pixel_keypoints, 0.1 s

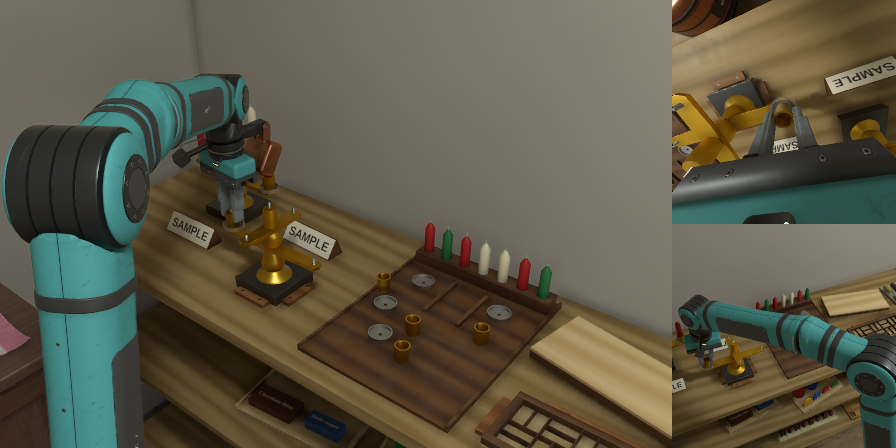R -194 -23 1345, 2 86 51, -70 -35 62, 25. Camera 782, -2 -86 -51

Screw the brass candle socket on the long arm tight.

R390394500396485505396477496
